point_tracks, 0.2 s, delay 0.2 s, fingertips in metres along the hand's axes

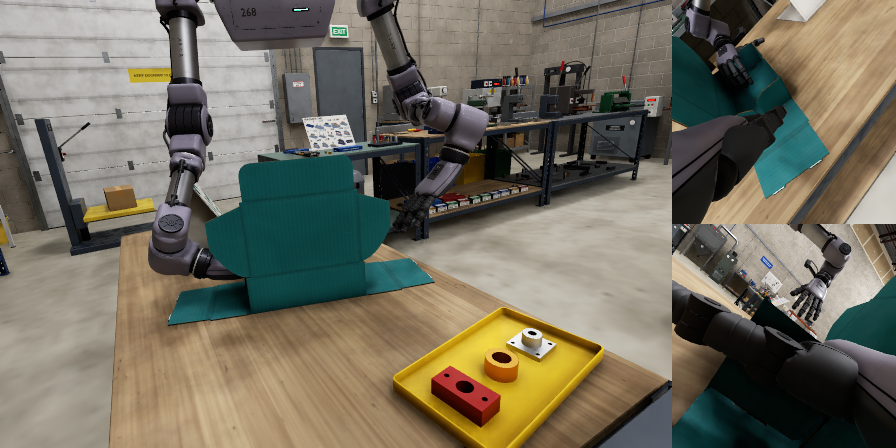R -150 156 814, 53 81 25, 84 -54 -3, 59, tips 123 11 37, 24 86 125, 5 85 124, -14 85 122, -36 86 110. L 239 -8 866, 29 90 32, 93 -34 11, 30, tips 56 -104 75, 30 -143 97, 5 -154 102, -20 -144 97, -44 -122 85. Base. Camera 378, -7 -95 -30
0: (233.7, 250.9, 0.784)
1: (251.5, 303.7, 0.816)
2: (281.6, 284.4, 0.813)
3 thumb: (0.123, 0.011, 0.037)
4 index: (0.024, 0.086, 0.125)
5 middle: (0.005, 0.085, 0.124)
6 ring: (-0.014, 0.085, 0.122)
7 little: (-0.036, 0.086, 0.110)
10: (426.4, 171.1, 0.828)
11: (446.7, 216.2, 0.869)
12: (427.5, 223.4, 0.863)
13 thumb: (0.056, -0.104, 0.075)
14 index: (0.030, -0.143, 0.097)
15 middle: (0.005, -0.154, 0.102)
16 ring: (-0.020, -0.144, 0.097)
17 little: (-0.044, -0.122, 0.085)
base: (0.000, 0.000, 0.000)

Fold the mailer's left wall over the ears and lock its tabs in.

0: (235.4, 253.1, 0.792)
1: (253.2, 305.1, 0.823)
2: (281.8, 287.0, 0.820)
3 thumb: (0.124, 0.012, 0.038)
4 index: (0.024, 0.083, 0.125)
5 middle: (0.005, 0.081, 0.125)
6 ring: (-0.014, 0.086, 0.121)
10: (444.6, 190.7, 0.850)
11: (470.1, 228.5, 0.894)
12: (452.5, 238.6, 0.891)
13 thumb: (0.056, -0.103, 0.075)
14 index: (0.031, -0.143, 0.097)
15 middle: (0.005, -0.153, 0.101)
